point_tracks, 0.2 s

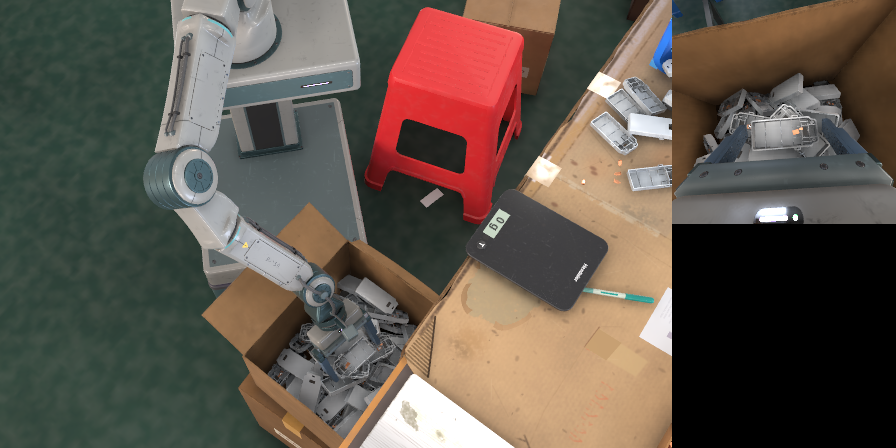R 38 276 1640, 37 72 59, -74 62 -28, 107. Camera 2102, -5 -45 -89
0: (331.4, 318.6, 1.569)
1: (375.1, 335.9, 1.658)
2: (330.6, 376.3, 1.622)

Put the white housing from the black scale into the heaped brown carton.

0: (331.4, 318.5, 1.569)
1: (375.6, 335.3, 1.659)
2: (330.0, 376.7, 1.622)
